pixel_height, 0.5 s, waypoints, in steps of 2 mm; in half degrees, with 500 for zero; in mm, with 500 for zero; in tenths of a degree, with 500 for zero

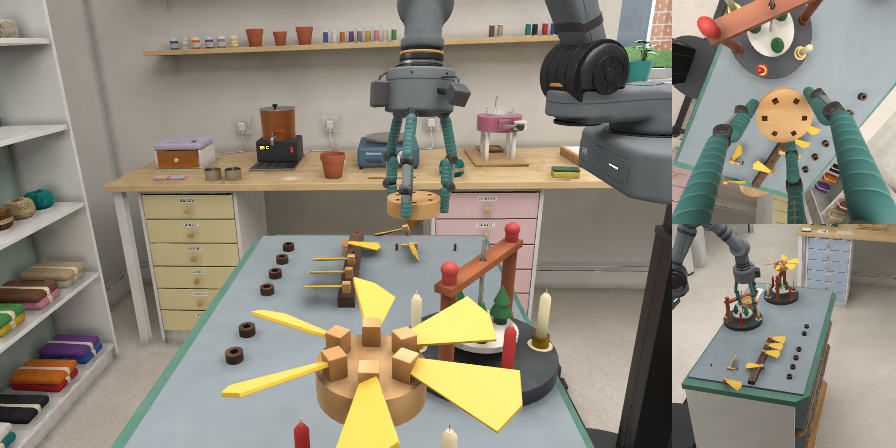R 110 231 734, -6 99 -16, -36 -17 -92, 79. Base. Camera 1256, -1 33 94, 100 4 0

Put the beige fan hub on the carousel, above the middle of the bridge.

R469200530500460500493 B500500500
